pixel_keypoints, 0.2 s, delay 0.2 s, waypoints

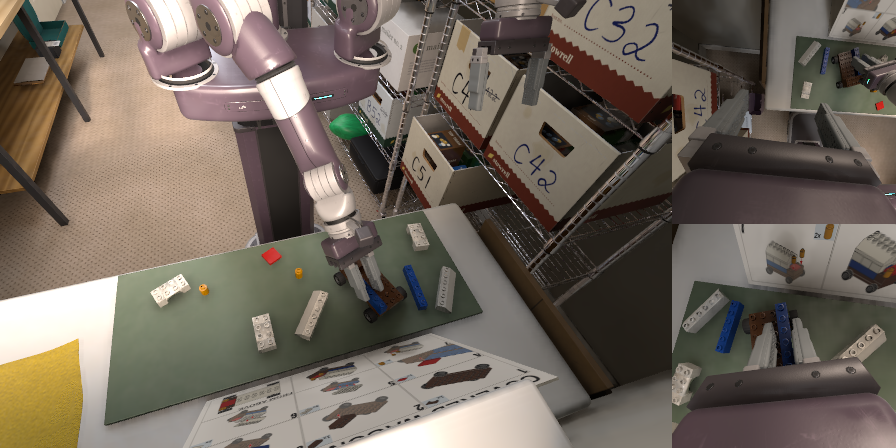R 63 122 644, 36 89 28, -80 45 -40, 25. L 291 -216 591, 5 88 46, -98 14 -15, 94. Base. Camera 645, 5 -62 -79

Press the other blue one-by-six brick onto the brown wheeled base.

R530486489560568473540584476 L678195500 B500500500
